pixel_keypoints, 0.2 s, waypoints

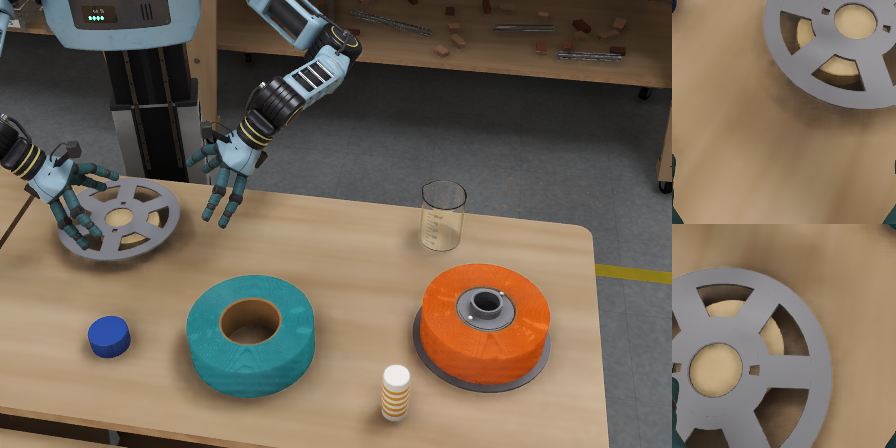R -418 -26 1467, 68 53 51, 2 68 -73, 112, tips 19 -76 125, 19 79 123, -19 79 123, -19 -76 125. L -235 -56 1482, -63 68 36, -30 -65 70, 112, tips 19 77 124, 19 -80 123, -19 -77 124, -19 79 123. Base. Camera 1089, -1 -73 -68

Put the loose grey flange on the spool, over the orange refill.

R186421518248436521241508523t500502502i500496503m500495503r500502501 L385369538339409531356473535t500496502i500508504m500506503r500492504 B500500500
